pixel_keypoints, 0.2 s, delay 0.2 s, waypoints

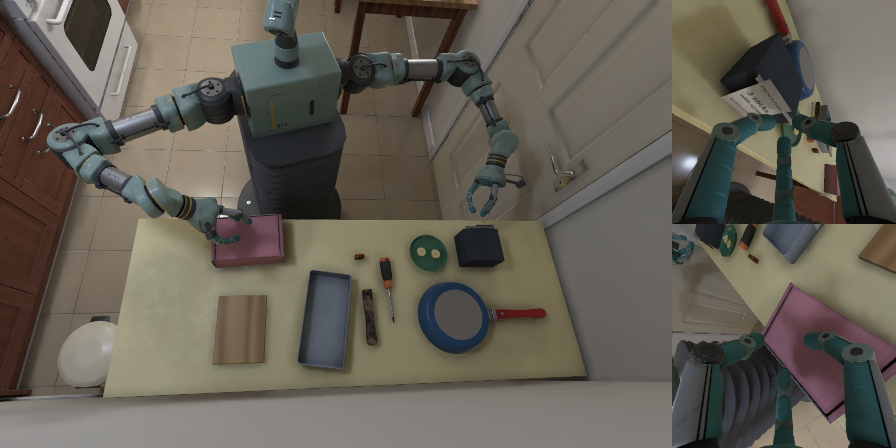R -272 4 993, 63 27 73, -77 35 54, 52, tips 0 -34 147, 30 17 146, -29 17 147. L 470 -43 1147, -31 95 0, 13 5 -99, 23, tips 0 20 146, 17 -10 147, -17 -10 147. Base. Camera 1079, 10 -40 -91

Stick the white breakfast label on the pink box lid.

R365482500412493498394508502i499500500m500500500 L655422464650480483640475489t500501500i501499500m499500500 B500500501
